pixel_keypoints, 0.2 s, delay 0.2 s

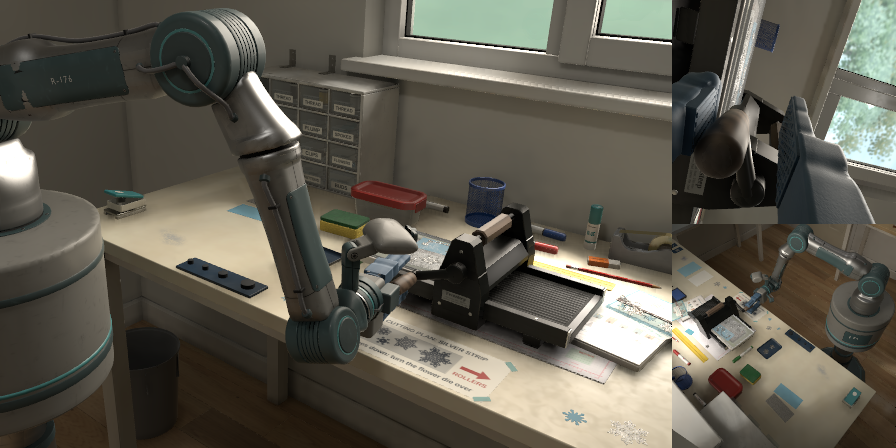R 100 60 1058, 47 -34 81, 2 -92 -40, 44. Base. Camera 558, 4 -93 -38

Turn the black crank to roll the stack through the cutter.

R524517477570496465570445462 B500500500
